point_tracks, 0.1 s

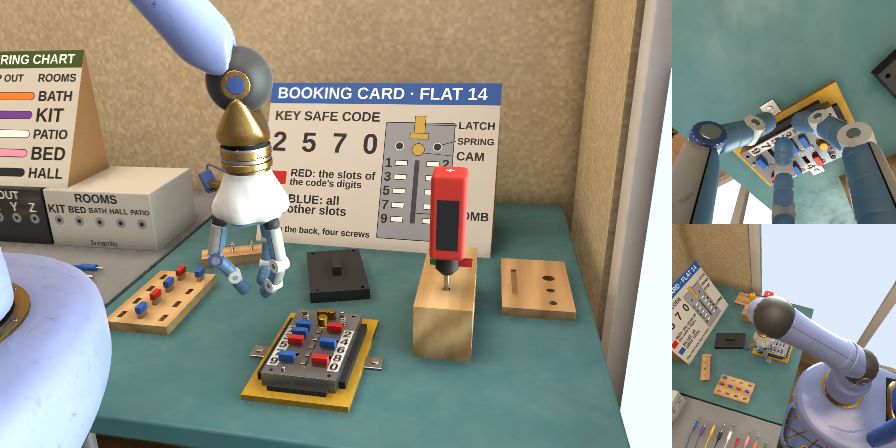R -99 73 789, 4 93 37, 97 -12 21, 18, tips 0 -17 146, 14 8 147, -15 8 147. Base. Camera 1197, -4 -93 -36
0: (248.7, 190.7, 0.745)
1: (242.1, 282.7, 0.785)
2: (271.7, 278.5, 0.793)
3: (0.000, -0.017, 0.146)
4: (0.014, 0.008, 0.147)
5: (-0.015, 0.008, 0.147)
base: (0.000, 0.000, 0.000)

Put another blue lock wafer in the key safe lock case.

0: (213.5, 186.9, 0.756)
1: (209.4, 276.1, 0.801)
2: (238.7, 275.2, 0.801)
3: (0.000, -0.017, 0.147)
5: (-0.014, 0.008, 0.146)
